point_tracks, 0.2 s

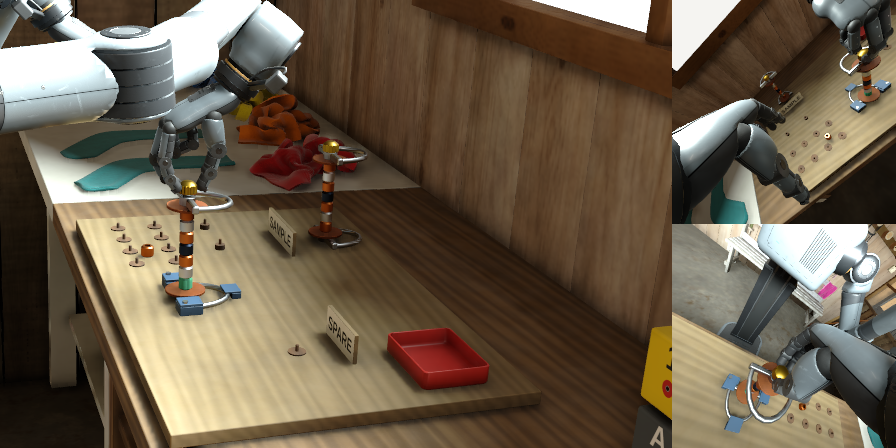R -199 -58 1516, -7 95 31, -98 0 -22, 19, tips 17 30 123, 25 65 124, 6 64 124, -13 42 57. L -365 -177 1687, -7 95 31, -97 0 -24, 96, tips 17 13 122, 29 -106 123, 6 -107 125, -18 -107 121. Base. Camera 630, 7 -95 -32
0: (190.6, 92.7, 1.478)
1: (202.5, 179.9, 1.520)
2: (173.9, 179.8, 1.511)
3: (0.017, 0.030, 0.123)
4: (0.025, 0.065, 0.124)
5: (0.006, 0.064, 0.124)
6: (-0.013, 0.042, 0.057)
10: (93.2, 25.6, 1.650)
11: (53.0, 104.6, 1.673)
12: (131.7, 106.2, 1.702)
13: (0.017, 0.013, 0.122)
14: (0.029, -0.106, 0.123)
15: (0.006, -0.107, 0.125)
16: (-0.018, -0.107, 0.121)
base: (0.000, 0.000, 0.000)

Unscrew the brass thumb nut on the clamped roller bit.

0: (190.5, 91.7, 1.477)
1: (203.0, 179.5, 1.518)
2: (173.1, 178.4, 1.513)
3: (0.016, 0.030, 0.123)
4: (0.025, 0.067, 0.124)
5: (0.006, 0.066, 0.124)
6: (-0.013, 0.041, 0.057)
10: (93.0, 25.5, 1.650)
11: (52.8, 104.5, 1.673)
12: (131.5, 106.1, 1.701)
